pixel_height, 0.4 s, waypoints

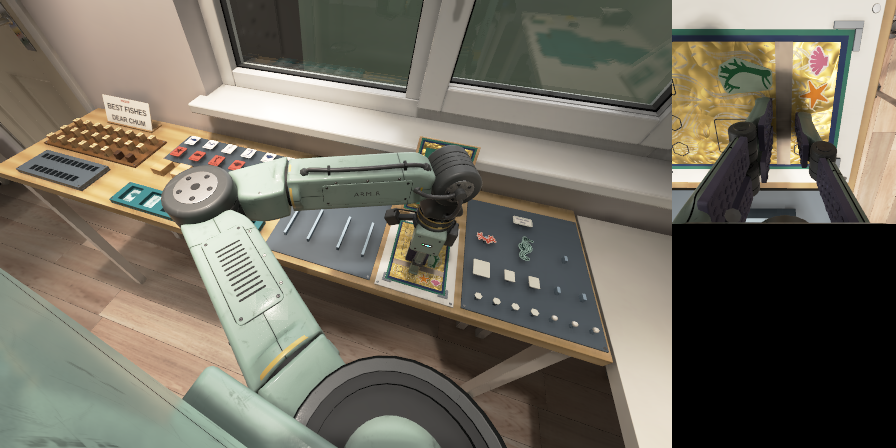R 175 524 325, 0 100 0, -33 0 -94, 19. Base. Camera 544, 0 77 64, 100 0 0

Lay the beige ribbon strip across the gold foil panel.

R415260024500500500501 B500500500
